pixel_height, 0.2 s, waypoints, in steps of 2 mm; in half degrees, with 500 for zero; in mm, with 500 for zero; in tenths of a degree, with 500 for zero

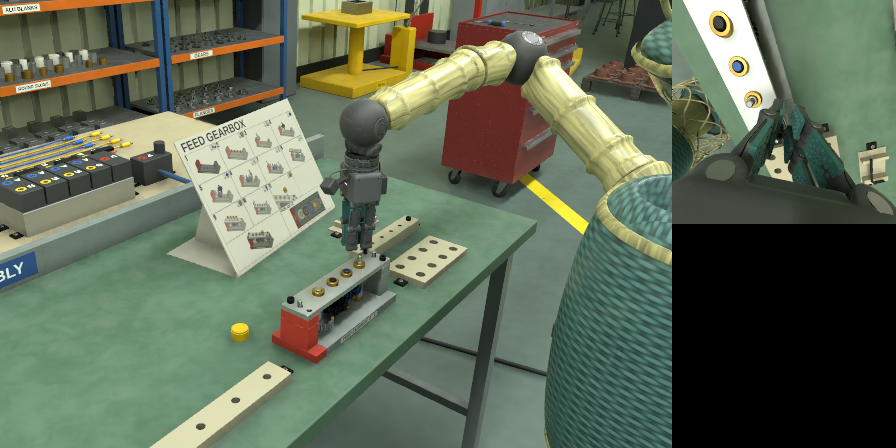R 66 579 1138, 1 100 0, -34 0 94, 12. Base. Camera 1527, 2 44 90, 100 -4 0

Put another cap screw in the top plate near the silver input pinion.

R356240471500500500489 B500500500
